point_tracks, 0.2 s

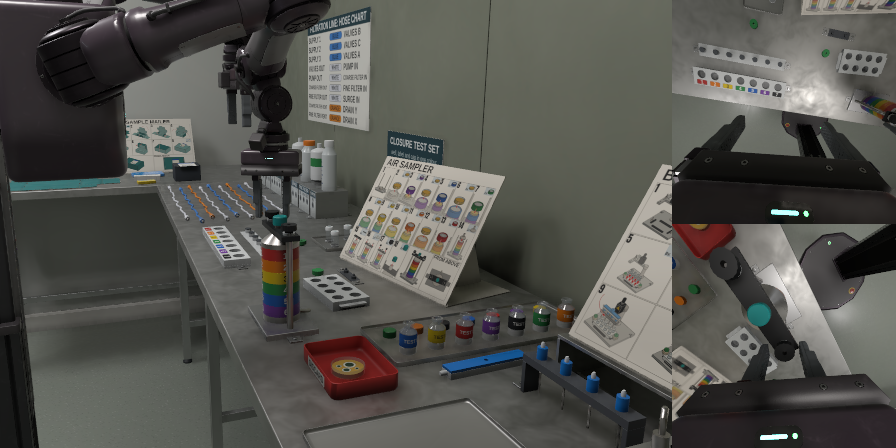R -124 -25 1175, -1 97 23, -99 -3 9, 42. L -233 -249 1443, -1 97 23, 43 21 -88, 110. Base. Camera 454, 1 -97 -23
0: (270.6, 149.1, 1.148)
1: (287.2, 210.9, 1.172)
2: (255.9, 209.9, 1.178)
10: (236.8, 68.1, 1.416)
11: (246.3, 121.1, 1.386)
12: (230.9, 118.1, 1.500)
base: (0.000, 0.000, 0.000)

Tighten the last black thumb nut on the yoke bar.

0: (270.3, 147.1, 1.147)
1: (286.9, 209.0, 1.171)
2: (255.5, 208.1, 1.177)
10: (236.8, 68.1, 1.416)
11: (246.3, 121.2, 1.386)
12: (231.0, 118.1, 1.500)
